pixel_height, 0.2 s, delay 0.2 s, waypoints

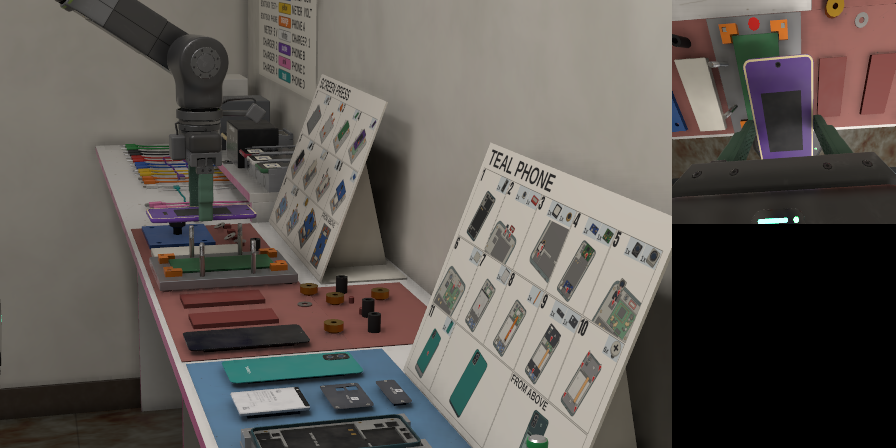R -202 376 1681, 0 100 0, 28 -1 -96, 74. Base. Camera 498, 0 23 97, 100 -1 0

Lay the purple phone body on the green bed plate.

R220234067500496500495 B500501500
